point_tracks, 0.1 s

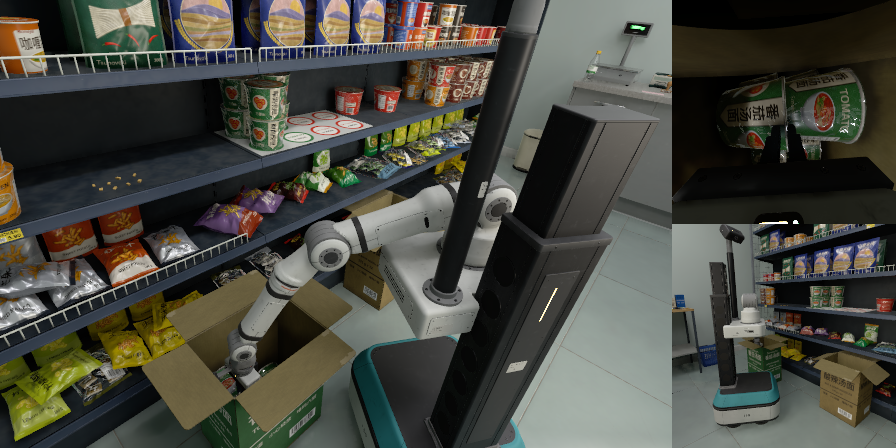R -282 502 1128, -14 81 57, -72 -48 51, 10. Base. Camera 1330, 8 -85 -52
0: (241.2, 366.1, 1.059)
1: (244.3, 393.1, 1.120)
2: (238.5, 386.2, 1.135)
base: (0.000, 0.000, 0.000)

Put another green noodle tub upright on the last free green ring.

0: (241.6, 366.8, 1.061)
1: (243.7, 392.5, 1.125)
2: (239.8, 387.8, 1.135)
